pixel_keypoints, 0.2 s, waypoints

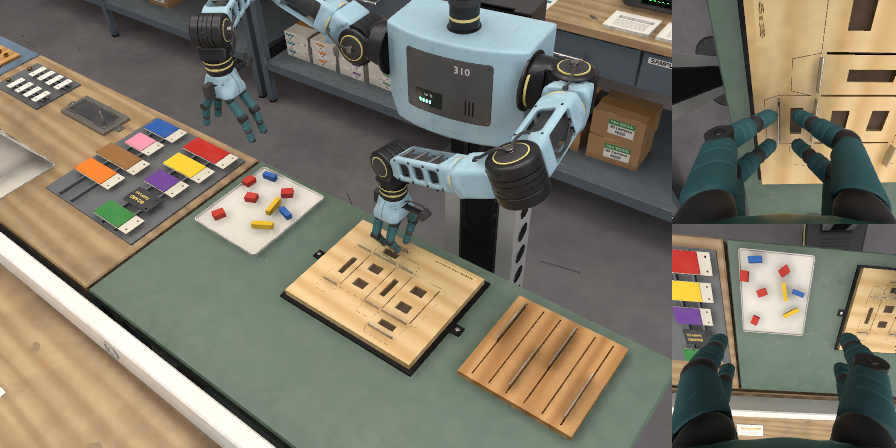R -220 -216 1489, 11 73 68, 81 34 -49, 112, tips 19 -66 131, 19 66 131, -19 66 131, -19 -66 131. L 131 35 1524, 8 74 67, -65 55 -53, 16, tips 18 16 131, 19 -16 131, -19 -16 131, -19 16 131. Base. Camera 1124, -10 -73 -68

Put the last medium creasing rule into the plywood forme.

R386278500376338500421362500 L554464500550534498559521499t500500500i500500500m500499500r500500500
